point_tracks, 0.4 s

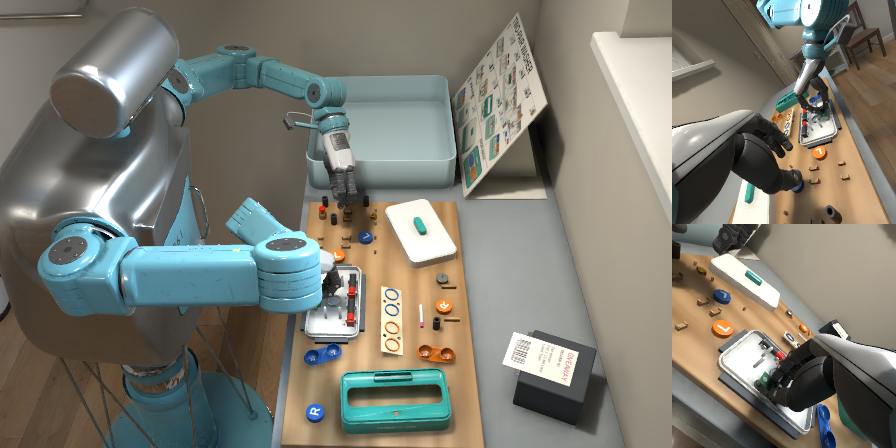R -36 129 1342, 5 73 68, 100 0 -7, 9, tips 14 33 124, 24 56 125, 7 58 125. L 9 -55 1437, 4 88 48, -36 -43 83, 30, tips 15 -24 124, 23 -69 125, 6 -69 125. Base. Camera 1067, -5 -73 -68
0: (312.3, 245.6, 1.260)
1: (309.5, 288.6, 1.343)
2: (324.0, 288.7, 1.341)
3: (0.014, 0.033, 0.124)
4: (0.024, 0.056, 0.125)
5: (0.007, 0.058, 0.125)
10: (337.2, 143.7, 1.380)
11: (334.9, 192.2, 1.457)
12: (343.5, 201.6, 1.416)
13: (0.015, -0.024, 0.124)
14: (0.023, -0.069, 0.125)
15: (0.006, -0.069, 0.125)
base: (0.000, 0.000, 0.000)

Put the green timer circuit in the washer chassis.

0: (311.6, 249.3, 1.268)
1: (311.0, 291.9, 1.350)
2: (321.0, 291.9, 1.349)
3: (0.015, 0.044, 0.121)
4: (0.022, 0.050, 0.123)
5: (0.006, 0.052, 0.122)
10: (337.2, 143.8, 1.380)
11: (334.9, 192.2, 1.457)
12: (343.6, 201.7, 1.416)
14: (0.024, -0.069, 0.125)
